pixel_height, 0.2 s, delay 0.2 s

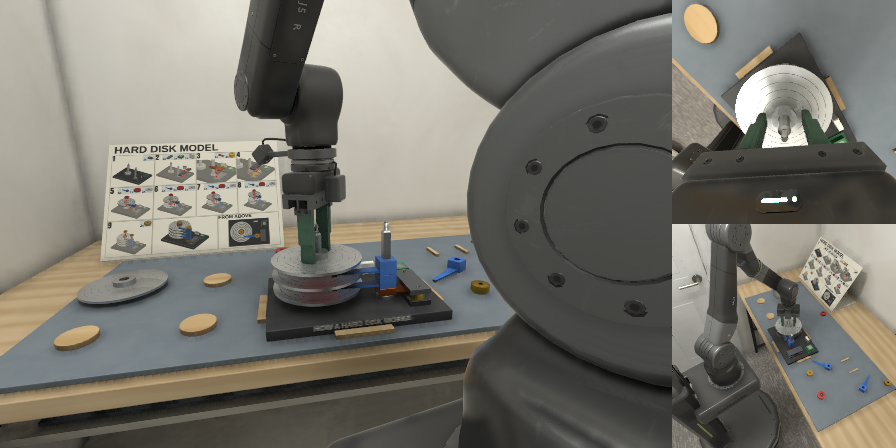R -34 162 492, 0 100 0, 34 0 94, 50. Base. Camera 261, -1 24 97, 100 3 0

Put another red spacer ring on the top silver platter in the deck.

R314244105500500500498 B500500500
